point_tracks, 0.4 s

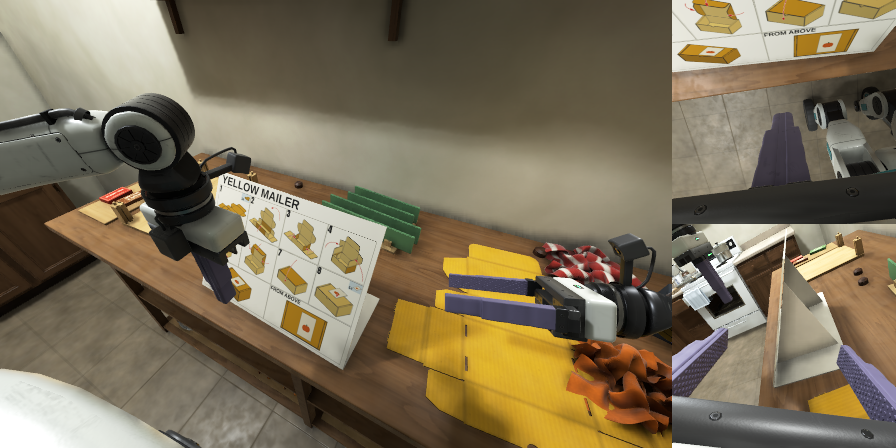R 193 108 414, -90 -1 44, 44 -2 90, 128. L -179 111 414, 0 78 63, 89 29 -36, 0. Base. Head 24 39. Camera 549, 0 -78 -63
0: (547.7, 300.1, 0.362)
1: (453.1, 303.4, 0.348)
2: (454.9, 279.2, 0.481)
10: (199.5, 236.3, 0.339)
11: (228.8, 293.9, 0.410)
12: (219.8, 289.2, 0.417)
base: (0.000, 0.000, 0.000)
head: (0.422, 0.680)

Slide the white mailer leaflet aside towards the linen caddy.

0: (538.8, 295.4, 0.365)
1: (445.5, 302.5, 0.349)
2: (448.2, 274.6, 0.483)
10: (199.4, 236.3, 0.339)
11: (228.8, 293.9, 0.410)
12: (219.8, 289.2, 0.417)
